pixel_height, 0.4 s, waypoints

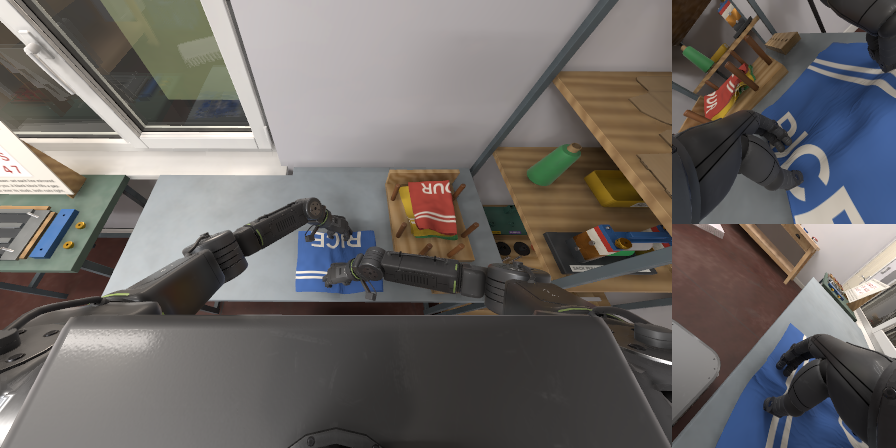R 4 748 175, 0 100 0, -100 0 1, 37, tips 12 11 105, 20 61 105, 5 60 105, -8 34 56, -18 33 50. L 11 748 343, 0 100 1, -100 0 1, 34, tips 12 -14 105, 20 -61 106, 6 -60 105, -8 -33 55, -18 -33 50. Base. Head 0 62. Camera 761, 0 88 47, 100 0 0

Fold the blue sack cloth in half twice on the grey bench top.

R336283011500501500493t500501500i500493500m500492500r500500500l501500499 L338237010500500500483t500491500i500511500m500508500r500500500l500500500 B500499500
